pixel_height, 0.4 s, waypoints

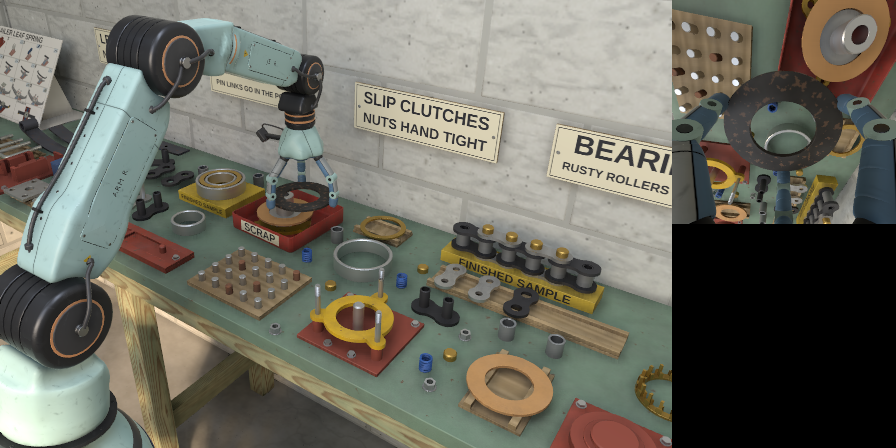R -67 561 1121, 1 100 -1, 83 0 55, 126, tips 0 -73 147, 61 35 147, -61 35 147. Base. Camera 707, 0 49 87, 100 0 0

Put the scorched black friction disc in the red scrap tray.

R284175130501519500485t500508501i488493502m512494502 B500500500
